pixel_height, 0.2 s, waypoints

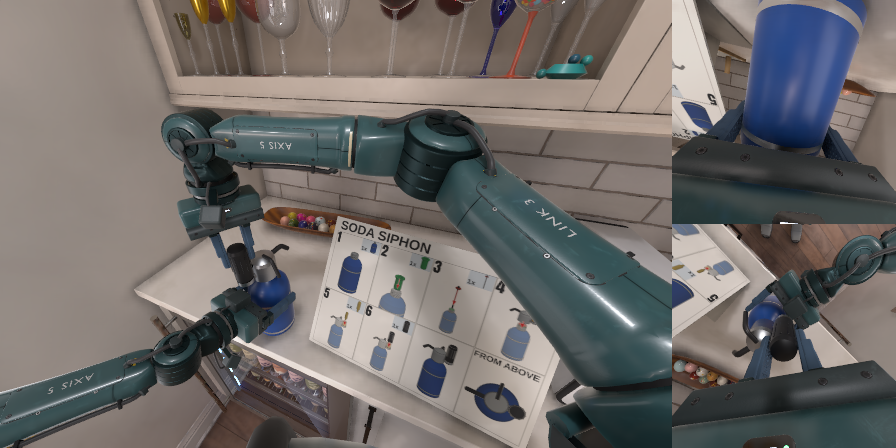R -179 278 307, 0 100 0, -83 0 -57, 33. L -145 421 350, 52 21 83, -85 0 53, 90. Base. Camera 527, 0 56 83, 100 0 0

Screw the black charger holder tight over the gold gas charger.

R236255250500547500489 L273288106500500500485 B500500500
